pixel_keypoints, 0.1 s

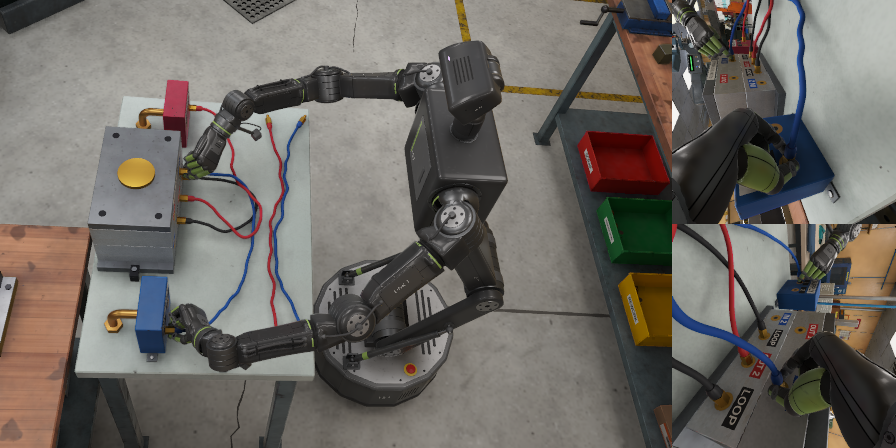R -393 -141 1821, -82 36 44, 8 84 -53, 3, tips 20 35 124, 16 59 125, 6 45 63, -10 43 55, -22 42 51. L -391 252 1644, -82 29 49, -3 83 -55, 2, tips 20 -36 123, 16 -60 125, 7 -45 63, -10 -43 56, -22 -42 51. Base. Camera 1620, 14 -54 -83

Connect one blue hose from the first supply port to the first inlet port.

R385392500351416499352422502t502537481i507466481m500500500r499500500l500500500 L374638501336660502338651500t501468484i507533483m500500500r500500499l500500500 B500500500
